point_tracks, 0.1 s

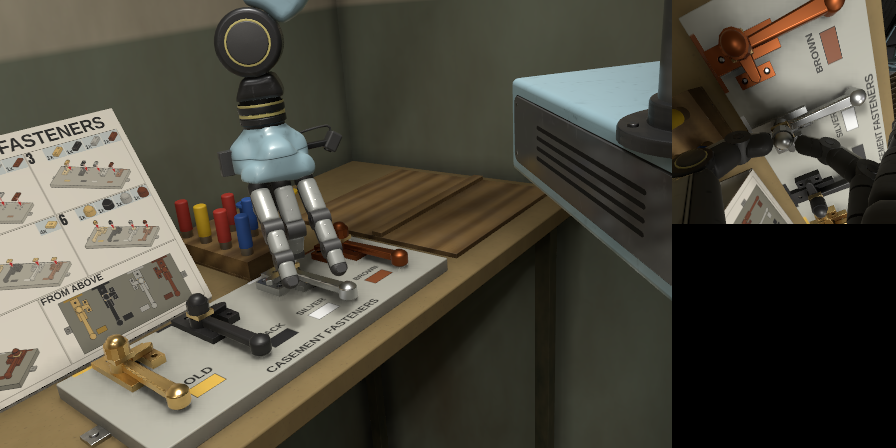R -69 39 873, 13 95 29, 36 23 -90, 24, tips 0 -25 158, 30 125 157, 0 22 160, -30 125 157. Base. Camera 401, -11 -93 -35
0: (270.0, 165.8, 0.838)
1: (279.6, 247.8, 0.893)
2: (289.0, 256.5, 0.854)
3: (0.000, -0.025, 0.158)
4: (0.030, 0.125, 0.157)
5: (0.000, 0.022, 0.160)
6: (-0.030, 0.125, 0.157)
base: (0.000, 0.000, 0.000)

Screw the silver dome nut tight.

0: (267.5, 167.2, 0.837)
1: (273.6, 250.7, 0.888)
2: (295.5, 254.8, 0.859)
3: (0.000, -0.024, 0.158)
5: (0.000, 0.023, 0.160)
